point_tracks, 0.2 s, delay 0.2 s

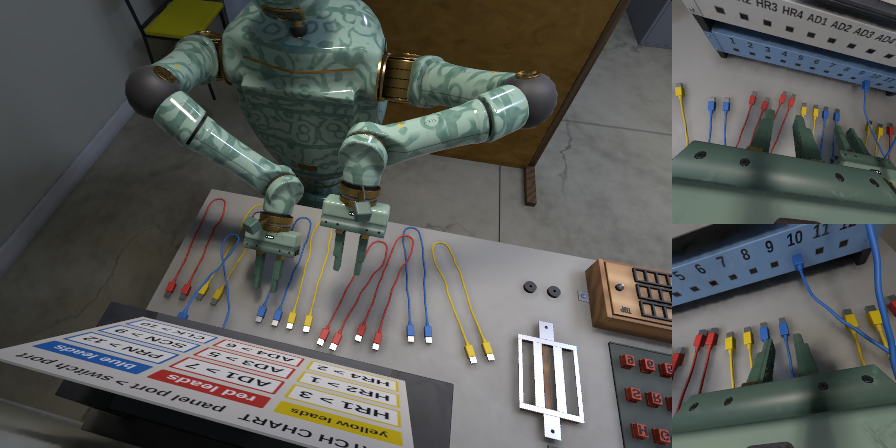R -149 128 833, -18 98 12, -97 -19 17, 27. L 22 75 709, -13 93 35, -97 -19 16, 27. Base. Camera 805, -2 -57 -82
0: (273.8, 228.3, 0.819)
1: (275.3, 285.7, 0.829)
2: (254.7, 280.8, 0.837)
10: (356.6, 201.5, 0.667)
11: (334.4, 261.4, 0.713)
12: (359.5, 266.9, 0.706)
base: (0.000, 0.000, 0.000)

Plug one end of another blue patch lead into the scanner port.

0: (270.3, 246.4, 0.821)
1: (272.6, 303.4, 0.832)
2: (252.0, 298.7, 0.839)
10: (356.4, 202.0, 0.667)
11: (334.2, 261.9, 0.713)
12: (359.3, 267.3, 0.706)
